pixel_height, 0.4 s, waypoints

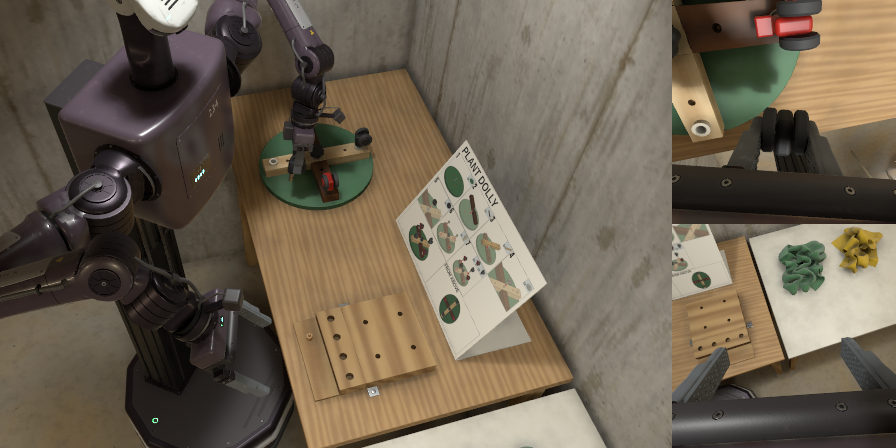R -85 949 486, 65 76 0, 4 -3 -100, 110. L -59 1255 1176, -14 96 -24, 12 -22 -97, 38. Base. Camera 1393, 3 79 62, 100 -3 0

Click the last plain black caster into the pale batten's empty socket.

R259353445 L273142136526482485463 B500500500
